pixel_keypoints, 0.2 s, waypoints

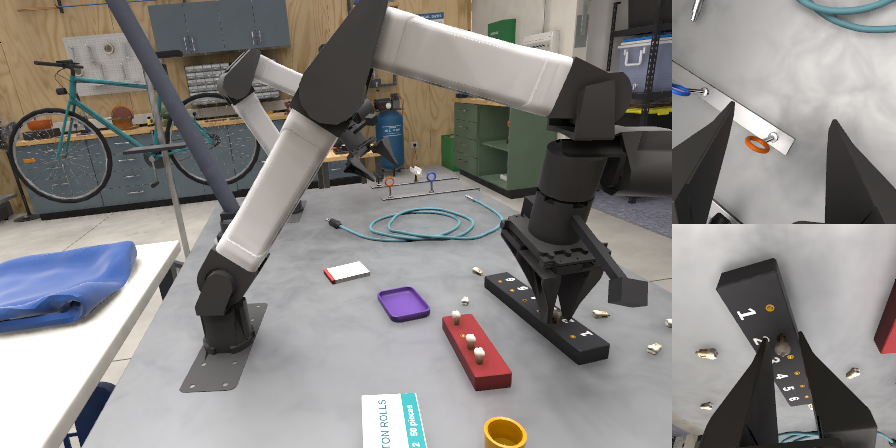R 268 107 502, 6 83 55, -99 13 -10, 24. L 125 -143 1097, 59 81 2, -79 58 -21, 75. Camera 326, -9 -94 -32

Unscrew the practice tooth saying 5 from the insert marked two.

R732515506736637486696632519
